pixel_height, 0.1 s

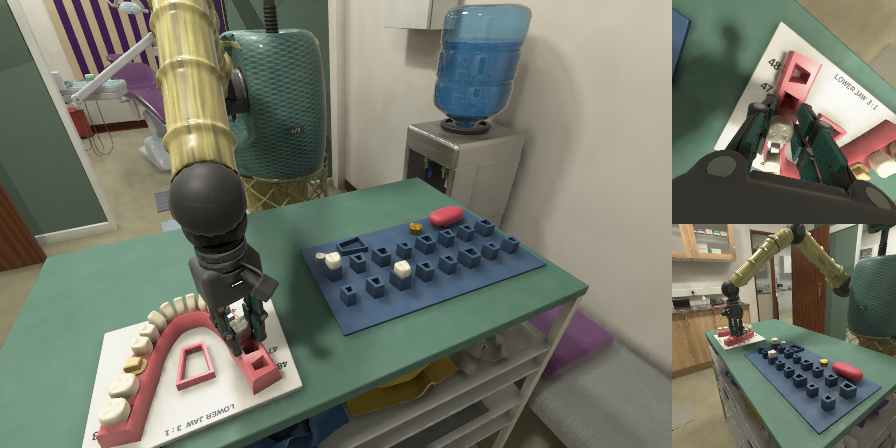R -153 411 342, 0 100 0, -76 0 -65, 29. Base. Camera 478, -1 54 84, 100 2 0

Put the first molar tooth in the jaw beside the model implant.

R242330064500500500510 B500500500
